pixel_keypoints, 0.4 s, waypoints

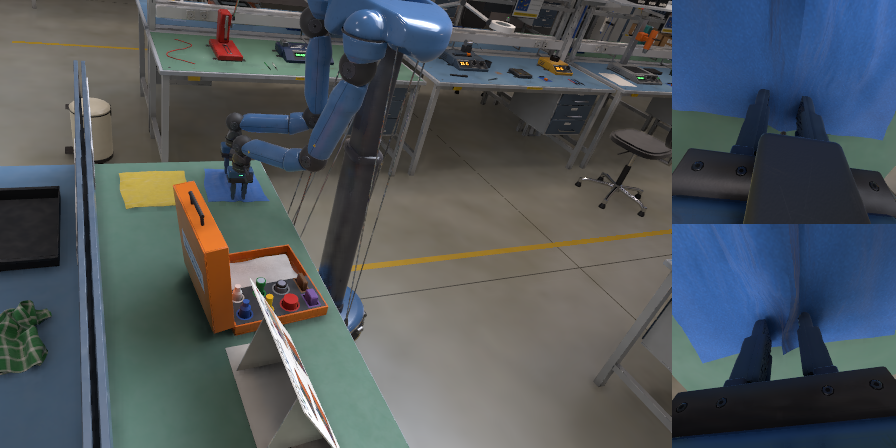R -444 -228 2260, -19 80 56, -94 3 -35, 30. L -388 -113 2112, -19 81 56, 94 -2 35, 30. Base. Camera 1978, 18 -81 -56

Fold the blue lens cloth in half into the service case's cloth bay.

R397382501399419500390419502 L404418501407457499397457502 B500500500
